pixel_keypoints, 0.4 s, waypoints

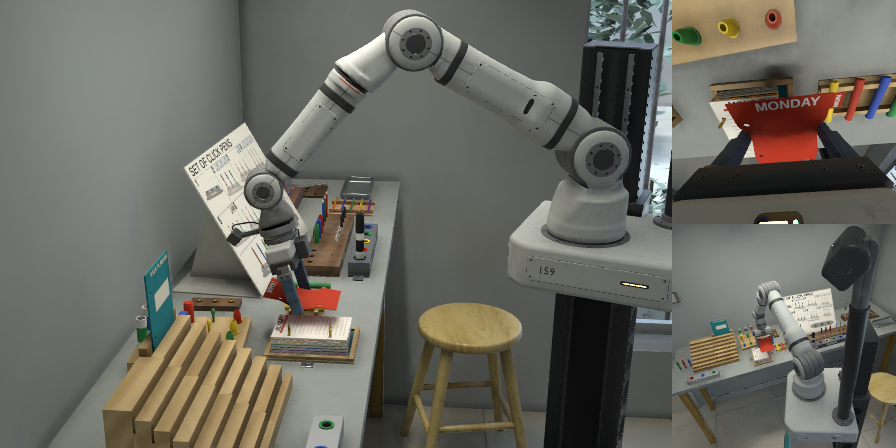R -67 138 1701, 29 92 28, 11 -32 94, 94. Base. Camera 1531, 0 -95 -32

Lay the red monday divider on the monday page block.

R446528492462631493471598490 B500500500
